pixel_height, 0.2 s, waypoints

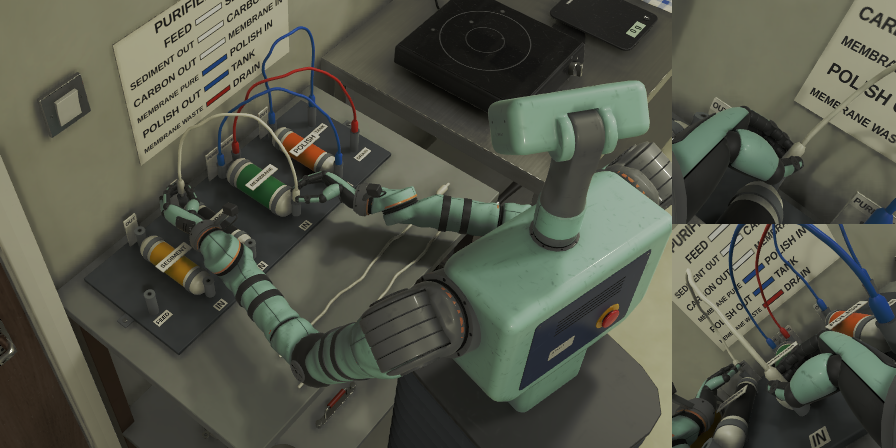R -50 1324 1119, -93 8 -36, -36 0 93, 9, tips 14 31 103, 16 52 105, 3 53 104. L -282 1322 1129, -7 16 98, 99 12 5, 9, tips 16 -29 103, 17 -51 105, 3 -50 105. Base. Camera 1411, 1 78 62, 100 -2 0

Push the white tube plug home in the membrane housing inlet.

R297197080500500499491t501522490i500483493m500492497 L181190082499500500491t497479491i499514495m501511495 B500500500
